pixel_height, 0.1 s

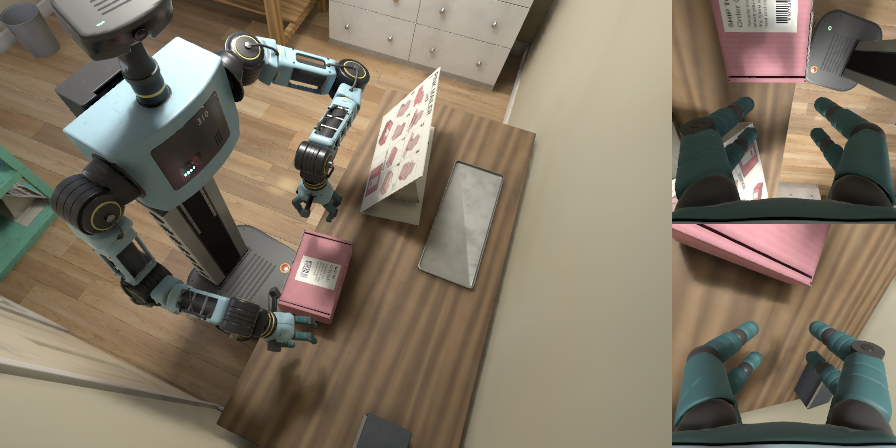R -82 991 207, 50 86 2, 86 -50 4, 49, tips 19 -33 131, 19 33 131, -19 33 131, -19 -33 131. L -46 914 524, 0 100 0, -96 0 29, 59, tips 19 38 131, 19 -37 131, -19 -38 131, -19 38 131. Base. Camera 1113, 0 89 46, 100 0 0

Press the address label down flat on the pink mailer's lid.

R301334121500500500499t500500500i500500500m500500500r500500500 L314235176499500497501t500500500i500500500m500499501r500499501 B500500500
